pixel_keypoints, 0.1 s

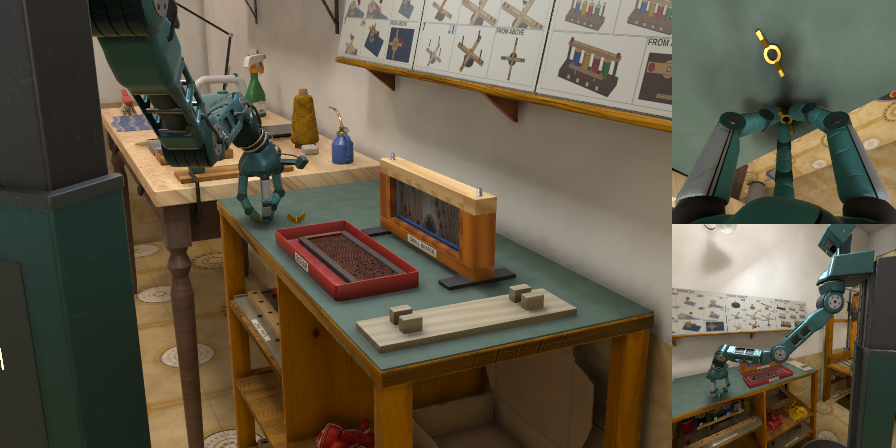R -155 -18 1674, 3 96 29, -70 23 -67, 11, tips 0 -12 151, 14 8 152, -13 7 152. Base. Camera 481, -3 -96 -29

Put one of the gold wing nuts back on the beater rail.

R424404500431485498424487502t500506496i489494494m511494494 B500500500
